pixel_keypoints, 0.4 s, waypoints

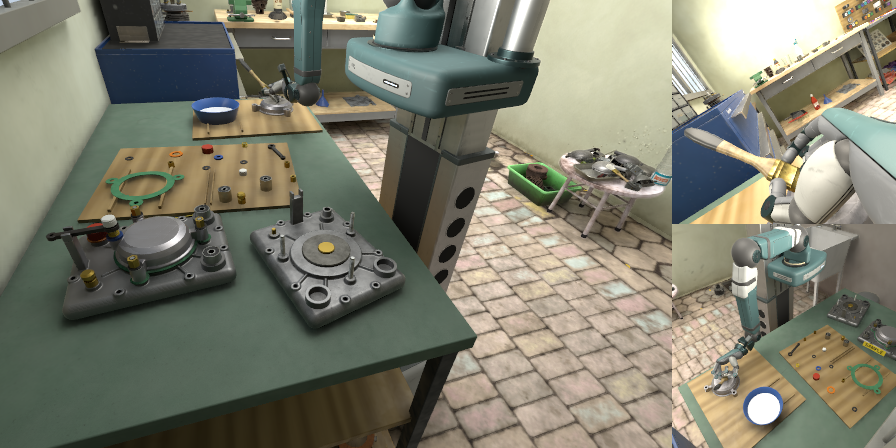R -246 -468 1243, -92 2 39, 31 -57 76, 11, tips 17 28 107, 17 63 109, 6 45 62. Base. Camera 1251, 6 -81 -59

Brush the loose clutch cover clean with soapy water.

R463287517432297519435294512t500511493i503484491m500500500 B500500500
